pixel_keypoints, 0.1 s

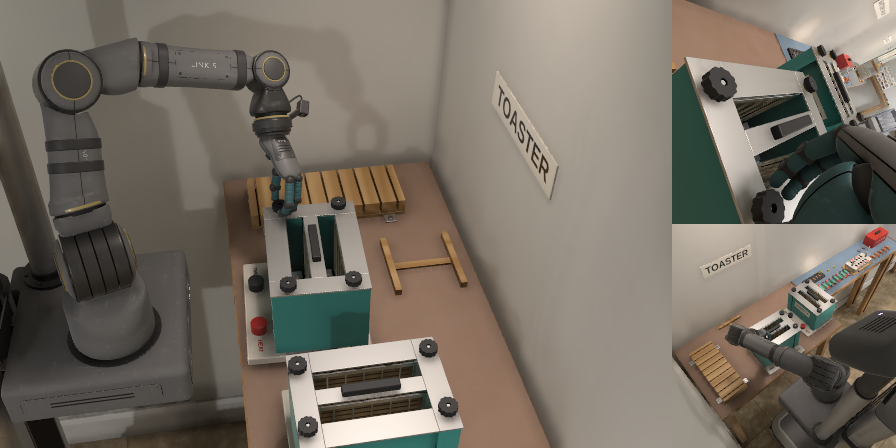R -92 -35 1320, -20 80 56, 46 58 -67, 29, tips 12 18 104, 18 59 105, 3 60 105. Base. Camera 1009, 0 -76 -65

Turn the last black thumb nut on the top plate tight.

R449370506431460496458474506t501498500i500502500m500502500 B500500500
